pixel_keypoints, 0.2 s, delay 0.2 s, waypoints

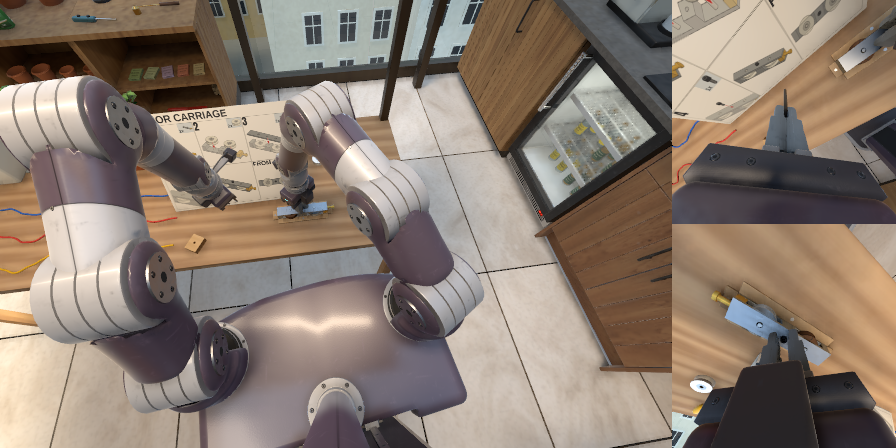R -109 -55 894, 0 44 90, -62 71 -35, 15. L -303 -73 778, -7 12 99, 73 68 -3, 4. Camera 817, 0 -44 -90

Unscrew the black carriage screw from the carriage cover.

R460441499464468498464477501 L373442500392462500387456500
